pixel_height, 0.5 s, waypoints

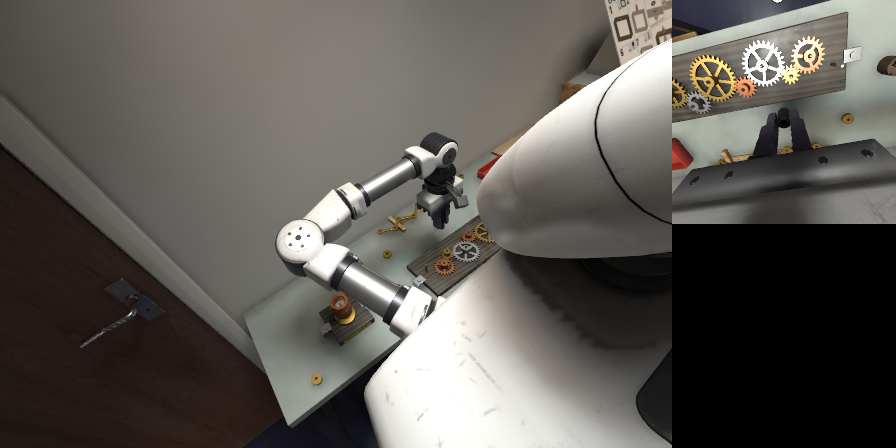R 124 630 591, 0 100 0, -84 0 -54, 17. Base. Camera 746, -18 68 71, 97 26 0

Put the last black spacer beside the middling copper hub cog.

R425251099499500500483
